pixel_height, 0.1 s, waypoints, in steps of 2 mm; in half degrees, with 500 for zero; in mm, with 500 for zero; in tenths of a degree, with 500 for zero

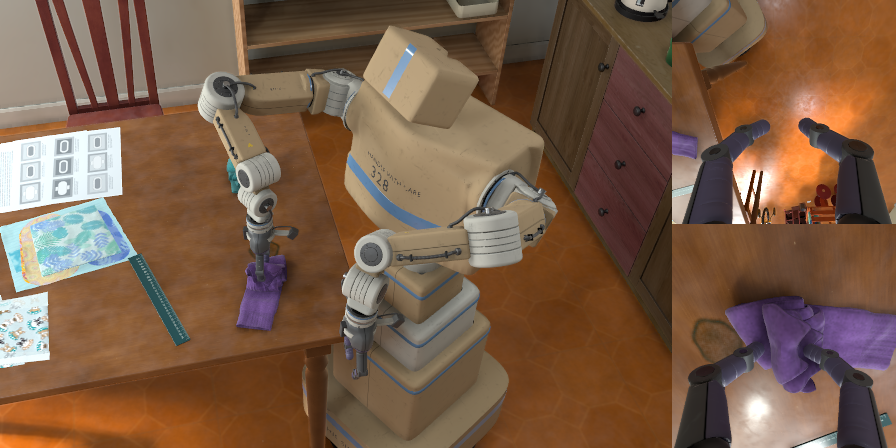R -161 1448 1258, 1 100 1, -8 1 -100, 42, tips 0 -29 146, 0 29 147. L 47 1329 900, -7 100 -3, 24 -1 -97, 30, tips 0 24 146, 0 -23 147. Base. Camera 2265, 1 72 70, 100 -1 0

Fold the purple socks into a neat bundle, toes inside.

R262258427500500500499t500500500i500500500 L352363468500500500501t500500500i500499500 B500500501
